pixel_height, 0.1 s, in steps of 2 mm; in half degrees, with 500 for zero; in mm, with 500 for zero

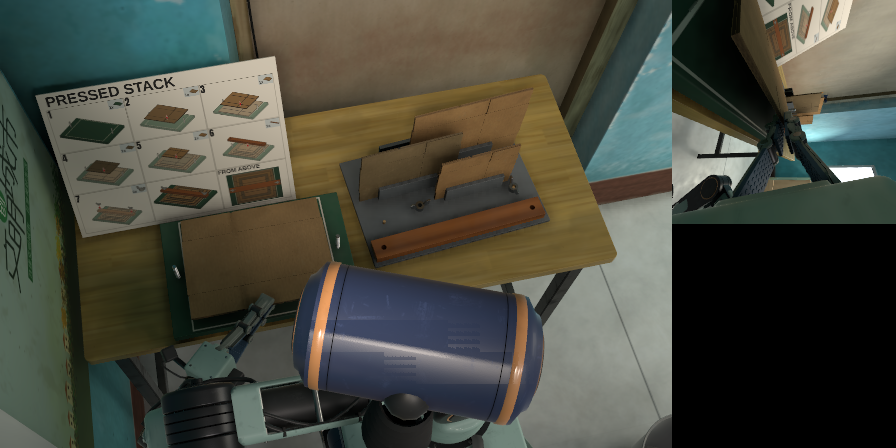R -123 1353 519, 52 13 85, -3 -98 17, 4. Camera 2163, 0 89 45, 100 0 0

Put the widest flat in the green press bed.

R262306405500500499524
